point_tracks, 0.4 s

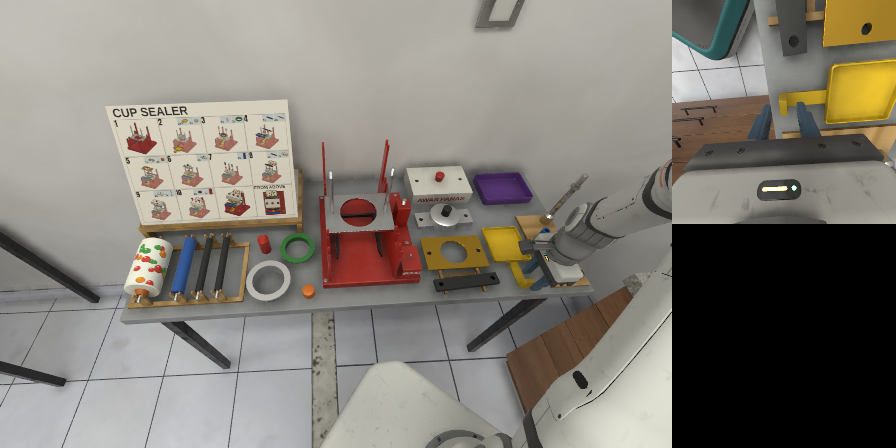R 483 134 758, 0 59 81, -7 -81 59, 36. Base. Head 36 53. Camera 736, 0 -60 -80
0: (560.0, 252.5, 0.661)
1: (536.4, 287.9, 0.742)
2: (526.5, 267.3, 0.775)
base: (0.000, 0.000, 0.000)
head: (0.633, 0.933)

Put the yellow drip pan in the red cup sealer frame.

0: (553.6, 258.3, 0.681)
1: (531.3, 292.1, 0.762)
2: (521.9, 271.9, 0.794)
base: (0.000, 0.000, 0.001)
